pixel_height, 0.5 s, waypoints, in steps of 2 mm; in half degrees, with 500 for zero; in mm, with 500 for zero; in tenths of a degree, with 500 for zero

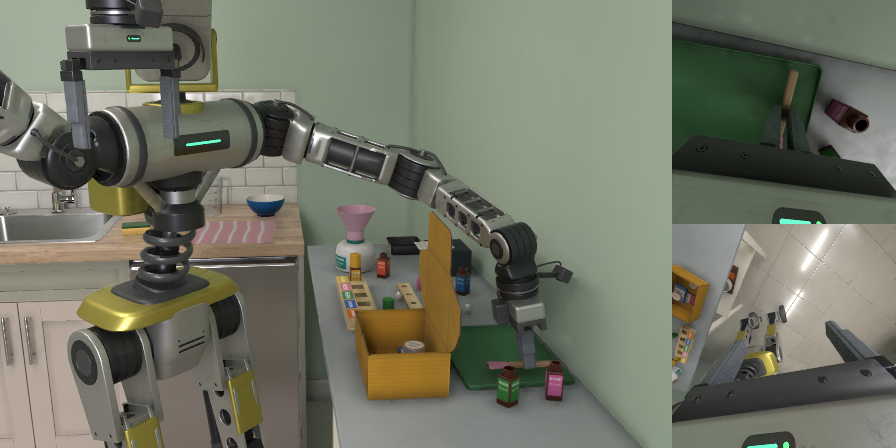R -244 90 795, 0 100 0, -63 0 -77, 110. L 325 508 1061, 18 98 1, 4 0 -100, 10. Base. Camera 1366, 0 25 97, 100 0 0

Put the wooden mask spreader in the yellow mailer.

R127132638 L521251526500547500491 B500500500
